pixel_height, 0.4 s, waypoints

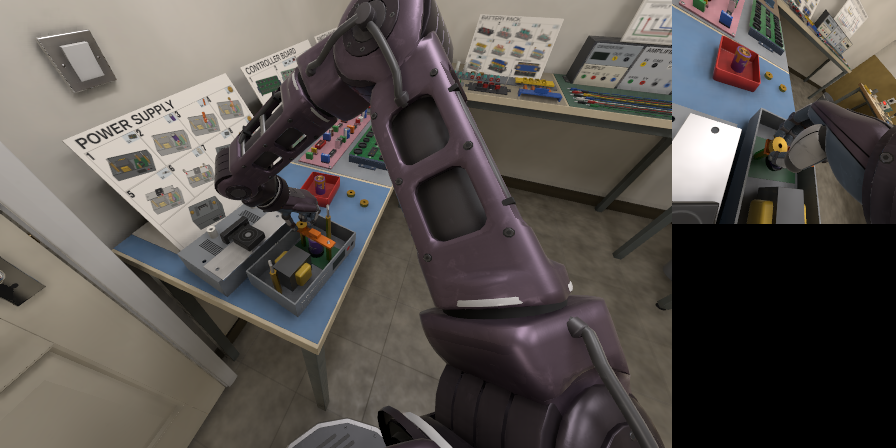R -76 400 389, 0 100 0, 81 0 59, 17, tips 13 25 105, 20 55 105, 5 54 105, -8 35 47, -18 35 43. Base. Head -31 46. Camera 484, 0 72 70, 100 0 0

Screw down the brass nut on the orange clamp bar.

R300220091500447500506t500496500i500504500m500504500r500499500l500499501 B500500500
